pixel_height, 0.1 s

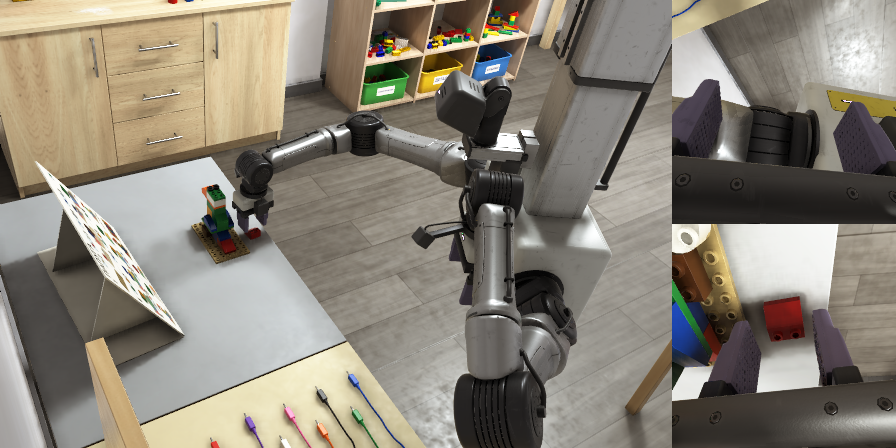R -93 1137 1330, 0 100 0, 79 0 61, 45. L 308 755 790, -1 100 -1, -3 1 100, 94. Base. Camera 1182, 7 64 76, 99 -11 0

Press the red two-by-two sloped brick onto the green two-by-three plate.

R250224030500500500500 L466275427
